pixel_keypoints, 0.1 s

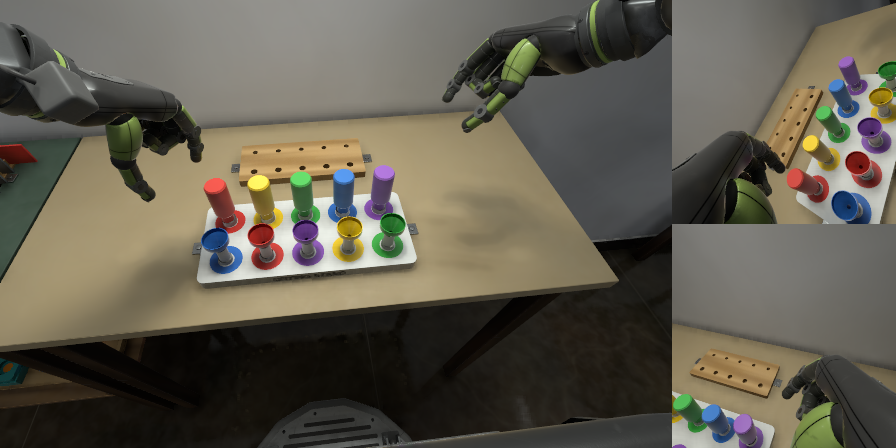R 163 -154 423, -57 60 57, -12 -74 66, 37, tips 15 11 125, 15 82 125, 6 44 74, -10 40 66, -22 39 59. L -202 -66 398, -3 62 79, -48 68 -55, 42, tips 15 -8 125, 15 -85 126, 6 -44 74, -10 -40 66, -21 -40 59. Base. Camera 484, 0 -60 -80

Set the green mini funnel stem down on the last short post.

R708193499630339503615309496t500500499i500500500m500500500r500500500l500500500 L250270485286438487327394489t500500500i500500500m500500499r500500500l500500500 B500500500
